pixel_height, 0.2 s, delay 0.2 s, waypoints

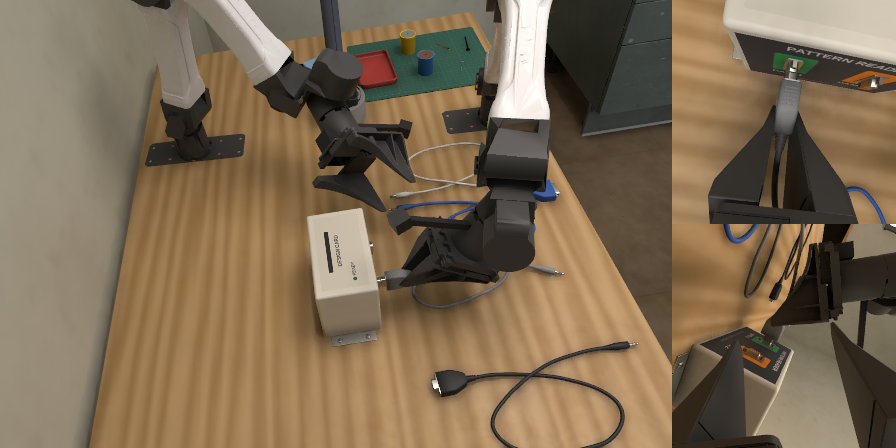R 26 619 591, 39 30 -87, 60 -80 -1, 75. L 32 648 449, -54 84 -7, -11 1 99, 14. Camera 709, -8 76 65, 99 10 0

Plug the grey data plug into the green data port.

R393190090 L404276062500500500490
